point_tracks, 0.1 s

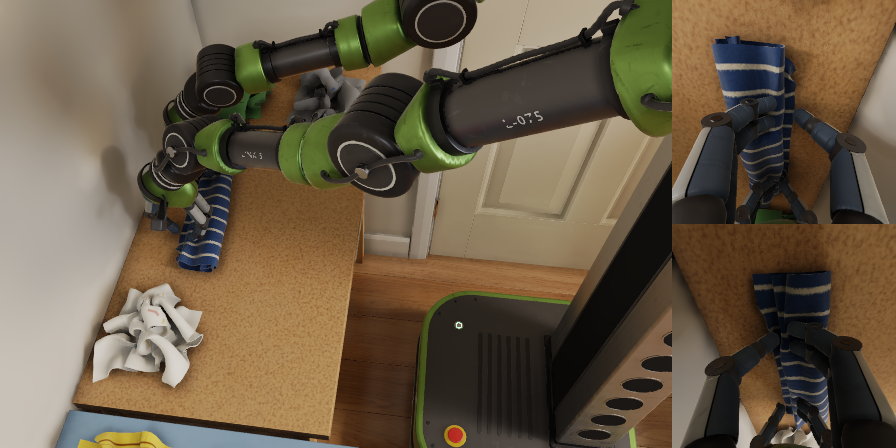R -241 -106 1189, 3 57 82, 99 9 -10, 9, tips 0 -14 145, 12 12 146, -12 13 146. L -260 7 1111, 3 57 82, -99 -10 11, 18, tips 0 18 146, 12 -17 146, -12 -17 147. Base. Camera 1697, -3 -57 -82
0: (189.3, 119.2, 1.091)
1: (195.9, 164.4, 1.191)
2: (211.3, 165.7, 1.188)
3: (0.000, -0.014, 0.145)
4: (0.012, 0.012, 0.146)
5: (-0.012, 0.013, 0.146)
10: (166.3, 183.5, 1.013)
11: (172.5, 225.8, 1.113)
12: (193.9, 228.1, 1.109)
13: (0.000, 0.018, 0.146)
14: (0.012, -0.017, 0.146)
15: (-0.012, -0.017, 0.147)
base: (0.000, 0.000, 0.000)

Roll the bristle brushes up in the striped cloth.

0: (189.1, 117.3, 1.088)
1: (195.4, 162.7, 1.188)
2: (211.3, 164.1, 1.185)
3: (0.000, -0.015, 0.146)
4: (0.012, 0.013, 0.146)
10: (165.2, 182.0, 1.010)
11: (171.5, 224.5, 1.111)
12: (193.0, 226.9, 1.107)
14: (0.012, -0.017, 0.147)
15: (-0.012, -0.017, 0.146)
